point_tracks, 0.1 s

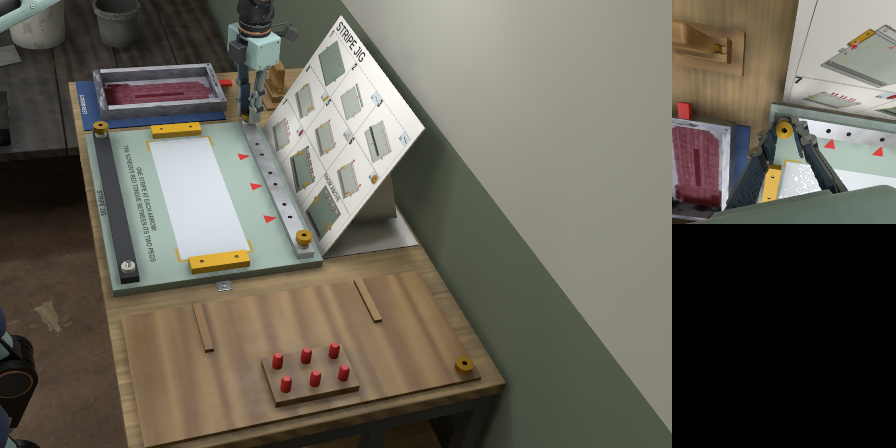R -182 -240 1652, -13 76 64, 68 54 -50, 26. Base. Camera 943, 12 -77 -63
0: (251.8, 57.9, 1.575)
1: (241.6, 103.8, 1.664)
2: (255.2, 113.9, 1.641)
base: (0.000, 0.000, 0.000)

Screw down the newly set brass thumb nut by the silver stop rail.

0: (251.7, 57.8, 1.575)
1: (239.5, 102.3, 1.667)
2: (257.1, 115.3, 1.638)
